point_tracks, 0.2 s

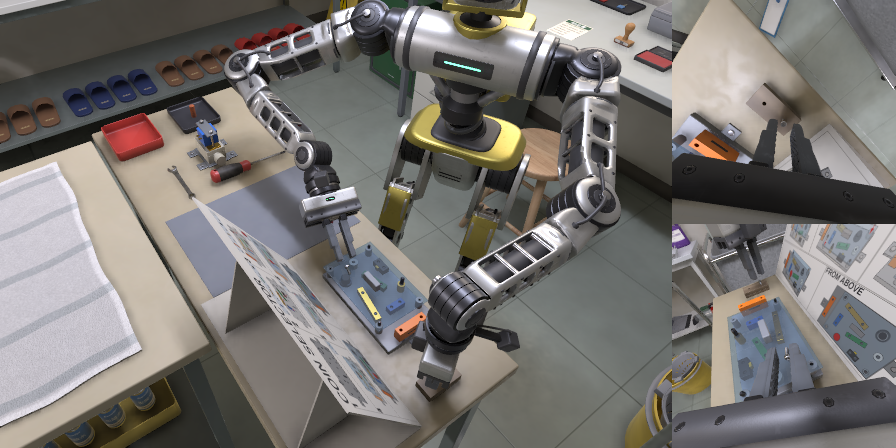R 18 57 965, 31 93 -19, -94 26 -24, 15. L 160 245 808, 0 69 73, -40 66 -63, 18. Base. Camera 803, 0 -69 -73
0: (325.3, 195.2, 0.988)
1: (352.4, 249.8, 0.969)
2: (335.7, 254.7, 0.961)
10: (446.0, 334.8, 0.721)
11: (430.5, 383.7, 0.796)
12: (436.9, 363.7, 0.820)
base: (0.000, 0.000, 0.000)

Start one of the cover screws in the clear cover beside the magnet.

0: (325.2, 195.6, 0.989)
1: (352.3, 250.1, 0.970)
2: (335.5, 255.0, 0.962)
10: (446.0, 334.9, 0.721)
11: (430.5, 383.8, 0.796)
12: (436.9, 363.7, 0.820)
